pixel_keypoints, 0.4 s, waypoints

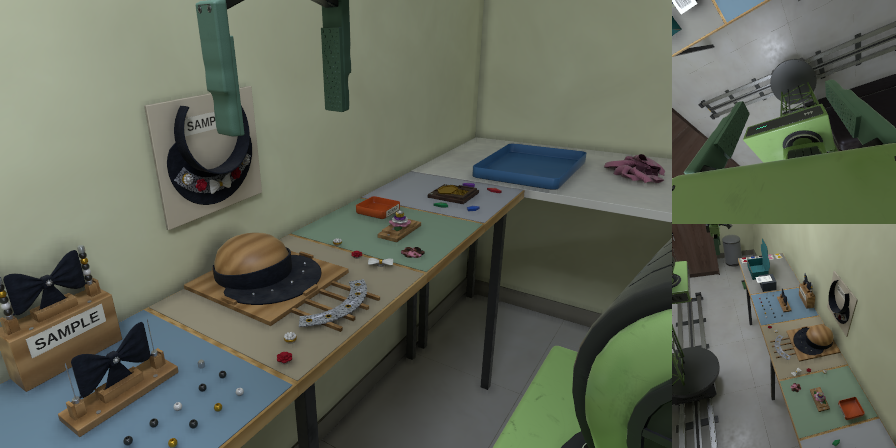R -40 -96 419, 4 92 38, 70 -30 65, 104. Base. Camera 558, -4 -92 -38

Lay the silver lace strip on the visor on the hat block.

B500491488
